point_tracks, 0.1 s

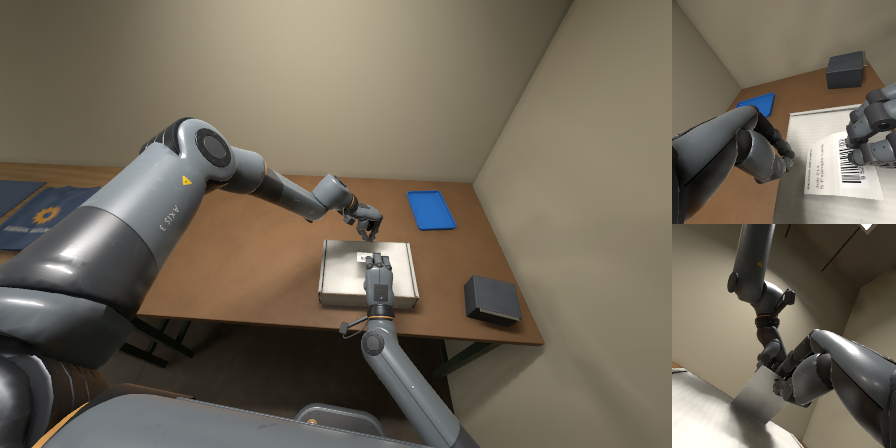R 99 104 685, 5 -40 92, 3 -92 -40, 0, tips 17 37 123, 24 49 124, 6 49 125, -13 48 121. L 106 43 765, 9 80 60, -90 32 -29, 0, tips 14 -38 122, 24 -47 124, 6 -44 69, -13 -42 61. Base. Head 9 49. Camera 746, 0 -66 -75
0: (374.4, 287.1, 0.575)
1: (369.8, 262.9, 0.689)
2: (370.4, 256.9, 0.681)
3: (0.017, 0.037, 0.123)
4: (0.024, 0.049, 0.124)
5: (0.006, 0.049, 0.125)
6: (-0.013, 0.048, 0.121)
10: (368.4, 204.7, 0.693)
11: (366.1, 237.9, 0.762)
12: (371.5, 235.7, 0.768)
13: (0.014, -0.038, 0.122)
14: (0.024, -0.047, 0.124)
15: (0.006, -0.044, 0.069)
16: (-0.013, -0.042, 0.061)
base: (0.000, 0.000, 0.000)
head: (0.151, 0.852)

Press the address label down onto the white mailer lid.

0: (374.5, 285.5, 0.580)
1: (369.9, 261.8, 0.694)
2: (370.5, 255.7, 0.686)
3: (0.018, 0.044, 0.120)
4: (0.024, 0.044, 0.122)
5: (0.006, 0.046, 0.123)
10: (368.5, 204.7, 0.693)
11: (366.1, 237.9, 0.762)
12: (371.6, 235.7, 0.768)
13: (0.015, -0.040, 0.122)
14: (0.024, -0.049, 0.124)
16: (-0.014, -0.041, 0.060)
